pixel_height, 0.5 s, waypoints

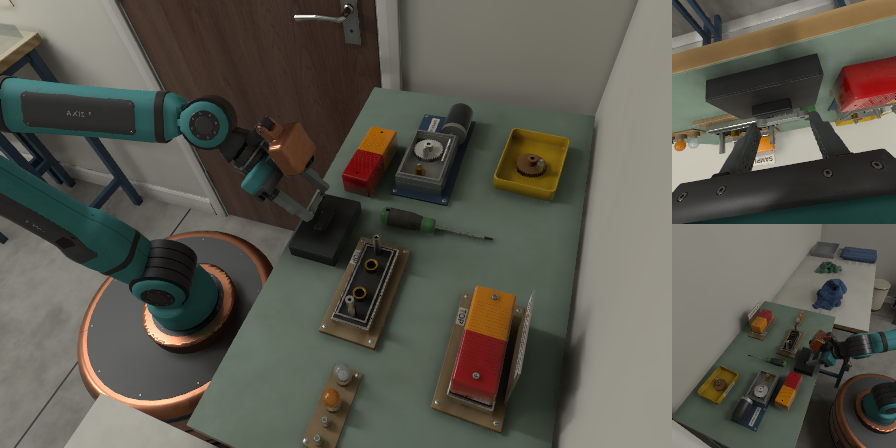R -127 620 551, 69 66 -29, 39 0 92, 62. Camera 693, -11 78 62, 99 14 0

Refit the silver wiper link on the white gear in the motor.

R400148103500500500490
